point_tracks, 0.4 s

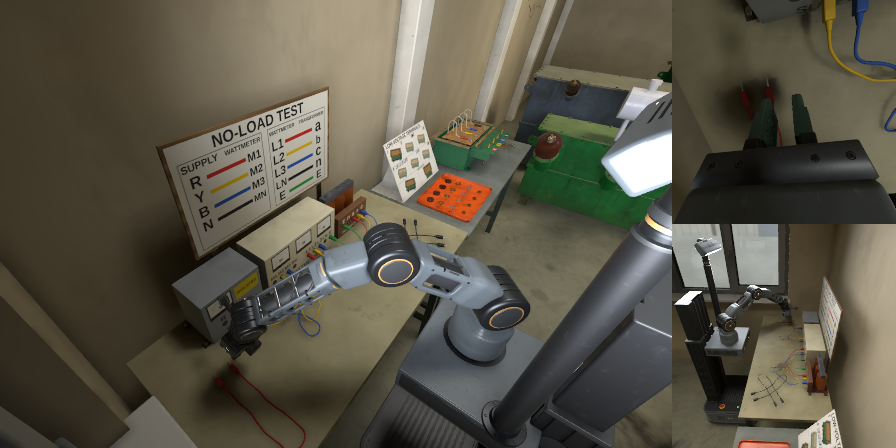R -250 316 847, -32 58 75, 61 -48 63, 22. Base. Camera 872, 2 -78 -62
0: (244.1, 328.7, 0.756)
1: (232.7, 349.7, 0.833)
2: (245.4, 338.2, 0.860)
base: (0.000, 0.000, 0.000)

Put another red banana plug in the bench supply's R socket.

0: (240.6, 348.1, 0.743)
1: (229.3, 367.7, 0.820)
2: (242.4, 355.5, 0.846)
